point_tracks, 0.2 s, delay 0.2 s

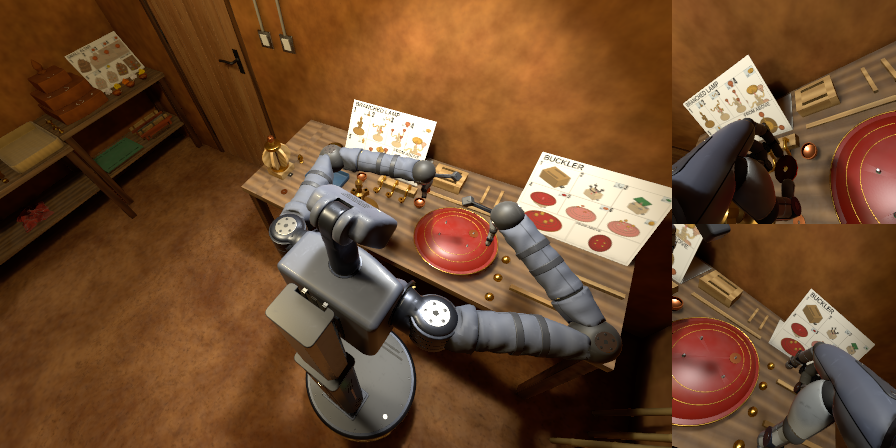R 487 19 979, 12 59 80, 61 -68 41, 61, tips 15 -5 124, 15 98 126, 6 44 75, -10 40 66, -21 39 59. L 335 -128 1207, 12 59 80, -24 80 -55, 18, tips 17 -23 107, 18 -68 108, 6 -44 68, -10 -41 60, -21 -40 55. Base. Camera 1165, -12 -59 -80
0: (506.8, 204.1, 0.883)
1: (489.3, 238.5, 0.962)
2: (499.9, 220.3, 0.995)
3: (0.015, -0.005, 0.124)
4: (0.015, 0.098, 0.126)
5: (0.006, 0.044, 0.075)
6: (-0.010, 0.040, 0.066)
7: (-0.021, 0.039, 0.059)
10: (427.5, 165.7, 1.111)
11: (423.5, 192.8, 1.197)
12: (424.4, 185.4, 1.218)
13: (0.017, -0.023, 0.107)
14: (0.018, -0.068, 0.108)
15: (0.006, -0.044, 0.068)
16: (-0.010, -0.041, 0.060)
17: (-0.021, -0.040, 0.055)
base: (0.000, 0.000, 0.000)

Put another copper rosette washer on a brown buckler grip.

0: (507.0, 204.2, 0.883)
1: (489.4, 238.6, 0.962)
2: (500.0, 220.4, 0.995)
3: (0.015, -0.005, 0.125)
6: (-0.010, 0.040, 0.067)
7: (-0.021, 0.039, 0.058)
10: (444.1, 185.1, 1.144)
11: (439.1, 208.5, 1.234)
12: (439.9, 204.0, 1.246)
13: (0.016, -0.026, 0.105)
14: (0.018, -0.063, 0.106)
15: (0.006, -0.044, 0.066)
16: (-0.010, -0.042, 0.058)
17: (-0.021, -0.041, 0.052)
